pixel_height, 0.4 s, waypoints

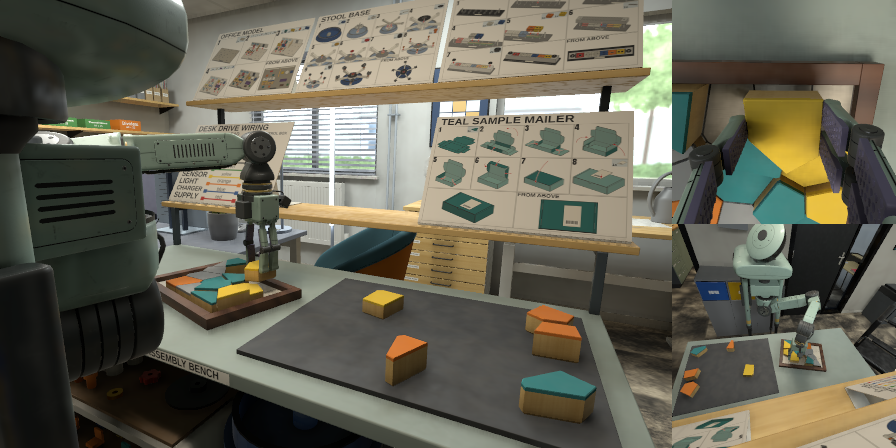R -167 233 816, 0 100 0, 73 0 -69, 55. Base. Camera 310, 0 18 98, 100 -1 0

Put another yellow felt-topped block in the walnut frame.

R259270052500500500491 B500500500
